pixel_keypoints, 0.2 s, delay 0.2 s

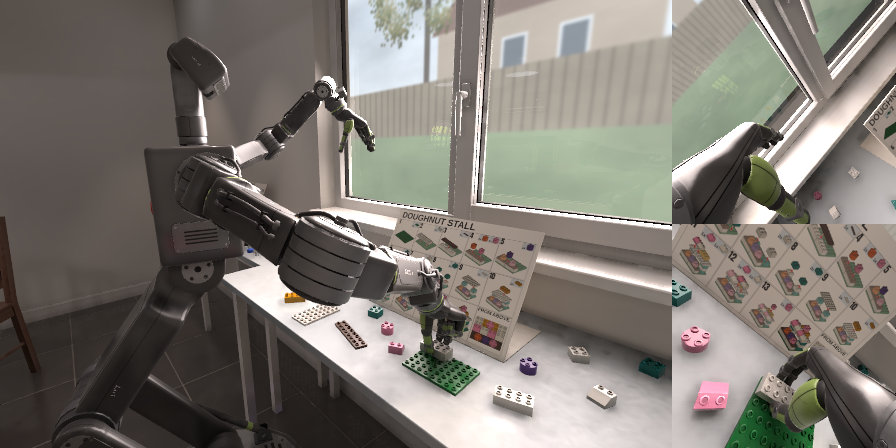R 225 269 772, 4 97 22, 75 -18 63, 26, tips 15 25 124, 24 66 125, 7 66 124, -10 43 56, -22 42 51. L 72 -260 1198, 3 97 22, -93 11 -35, 96, tips 15 12 123, 21 -106 124, 4 -106 125, -13 -107 122, -28 -104 102. Base. Camera 1234, -3 -97 -22

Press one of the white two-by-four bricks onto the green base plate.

R600604504594683510602674497t503532488i498485495m499485494r500500500l500500500 L519332500
